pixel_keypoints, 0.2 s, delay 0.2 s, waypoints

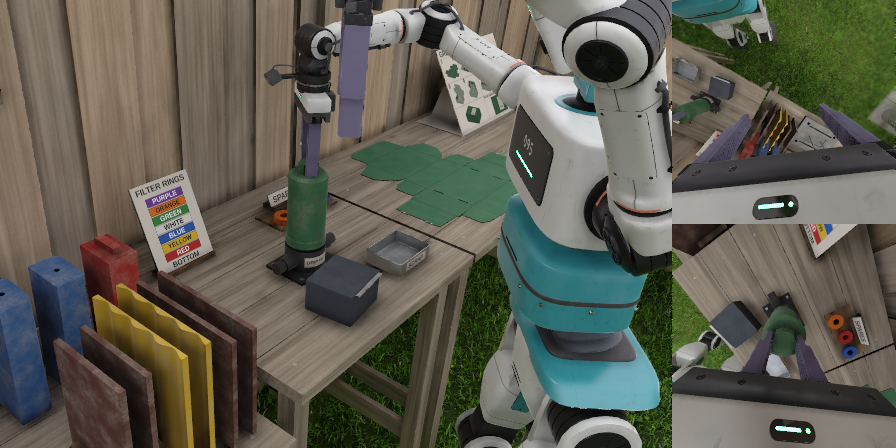R -57 -124 1374, -6 87 49, -25 -49 84, 41. L 15 -139 751, -6 87 49, 0 49 -87, 128. Base. Camera 822, 6 -87 -49

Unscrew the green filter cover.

R475330499483414513461407487 L520158499 B500500500
